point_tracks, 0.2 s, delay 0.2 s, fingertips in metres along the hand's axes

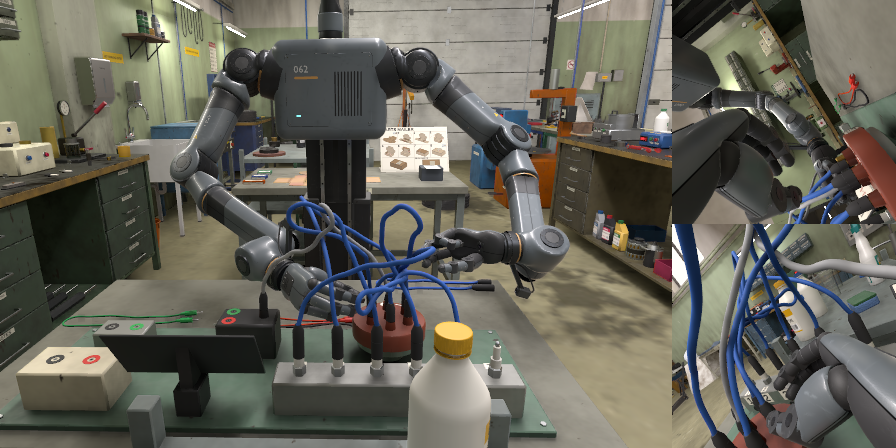R 31 130 779, 95 30 3, -3 18 -98, 22, tips 16 27 123, 25 67 125, 6 66 124, -13 40 67. L 190 74 847, -80 24 -56, 61 33 -72, 22, tips 17 -28 124, 25 -66 125, 6 -66 124, -13 -40 66. Base. Camera 473, -1 -96 -28
0: (287.0, 276.9, 0.775)
1: (352.7, 293.3, 0.799)
2: (353.0, 301.6, 0.758)
3 thumb: (0.016, 0.027, 0.123)
4 index: (0.025, 0.067, 0.125)
5 middle: (0.006, 0.066, 0.124)
6 ring: (-0.013, 0.040, 0.067)
10: (474.8, 245.4, 0.914)
11: (444.1, 266.7, 0.832)
12: (427.1, 258.1, 0.862)
13 thumb: (0.017, -0.028, 0.124)
14 index: (0.025, -0.066, 0.125)
15 middle: (0.006, -0.066, 0.124)
16 ring: (-0.013, -0.040, 0.066)
base: (0.000, 0.000, 0.000)

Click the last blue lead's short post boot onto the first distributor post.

0: (295.5, 274.8, 0.772)
1: (360.0, 293.8, 0.799)
2: (360.8, 303.2, 0.757)
4 index: (0.025, 0.067, 0.124)
10: (474.5, 245.3, 0.914)
11: (443.9, 266.5, 0.832)
12: (426.9, 257.9, 0.863)
13 thumb: (0.017, -0.027, 0.124)
14 index: (0.026, -0.067, 0.125)
15 middle: (0.006, -0.067, 0.124)
16 ring: (-0.013, -0.041, 0.066)
base: (0.000, 0.000, -0.001)
